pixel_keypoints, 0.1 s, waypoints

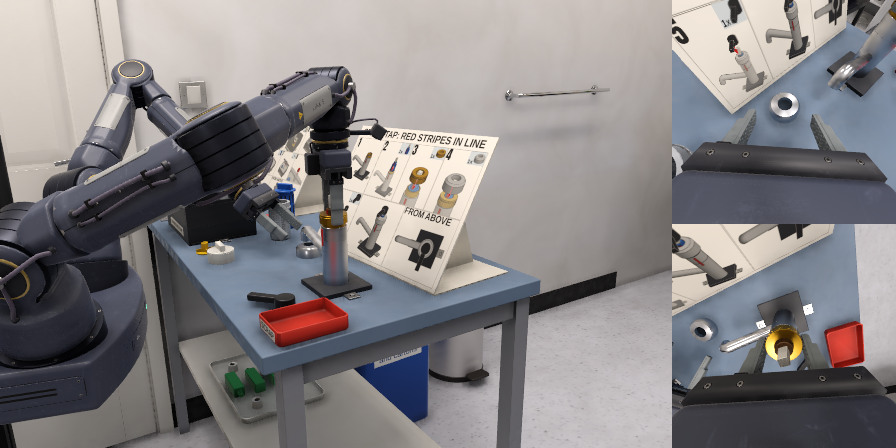R -5 -17 972, 4 96 26, 24 25 -94, 49. L -105 11 1197, 75 66 -6, -30 26 -92, 79. Base. Camera 377, -4 -96 -26

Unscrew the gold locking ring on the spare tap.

R493386500490477505501492494 L412454500444515500460497500 B500500500
